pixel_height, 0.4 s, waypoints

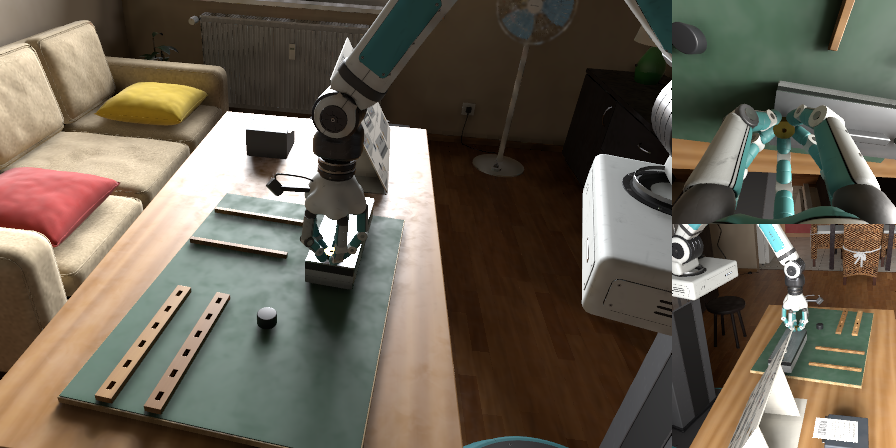R 21 512 736, 0 100 0, 83 0 56, 21, tips 0 -19 147, 18 -5 146, 10 15 147, -11 14 147, -17 -7 147. Base. Camera 591, 3 53 85, 100 -5 0

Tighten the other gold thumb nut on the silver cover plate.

R331250078500573501486t500502499i498501499m499498499r501498499l502501499 B500500500
